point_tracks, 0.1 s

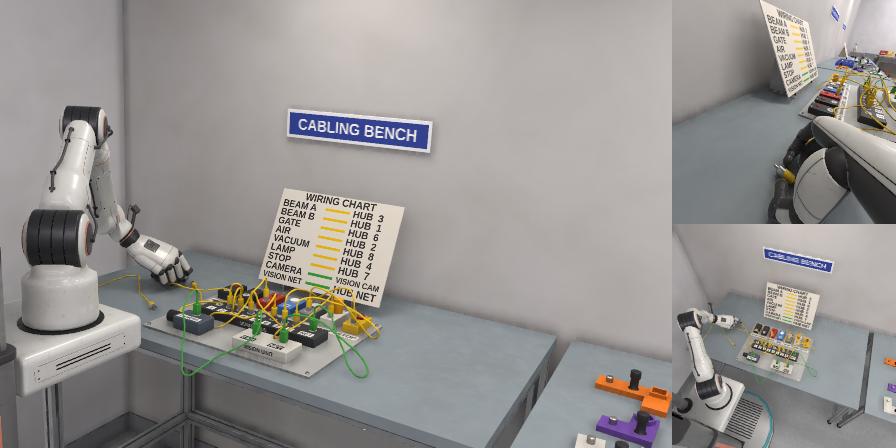R -516 179 2076, 9 75 65, 96 11 -26, 12, tips 24 42 155, 25 91 157, 9 62 104, -14 57 93, -30 56 84. Base. Camera 671, 6 -97 -22
0: (161.8, 252.2, 1.998)
1: (167.2, 279.0, 2.080)
2: (176.3, 280.4, 2.071)
3: (0.024, 0.042, 0.155)
4: (0.025, 0.091, 0.157)
5: (0.009, 0.062, 0.104)
6: (-0.014, 0.057, 0.093)
7: (-0.030, 0.056, 0.084)
base: (0.000, 0.000, 0.000)

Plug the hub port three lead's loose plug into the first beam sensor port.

0: (161.5, 252.2, 1.998)
1: (166.9, 279.0, 2.080)
2: (176.2, 280.4, 2.072)
3: (0.025, 0.042, 0.155)
4: (0.025, 0.092, 0.157)
6: (-0.014, 0.057, 0.094)
7: (-0.030, 0.056, 0.085)
